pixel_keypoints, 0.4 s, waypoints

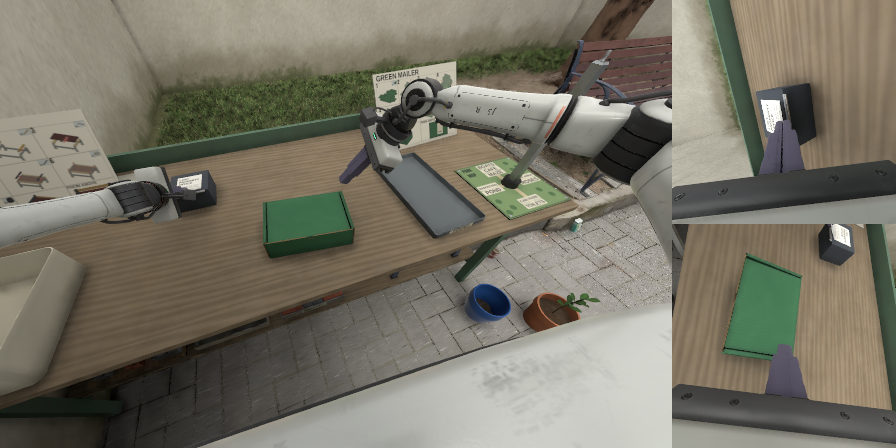R 25 -123 607, -52 41 75, -20 -91 36, 0. L -466 -98 686, -24 -19 95, 18 95 24, 0. Base. Camera 563, 0 -64 -77

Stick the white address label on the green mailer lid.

R537386501 L314433416339441433336426429 B500500500
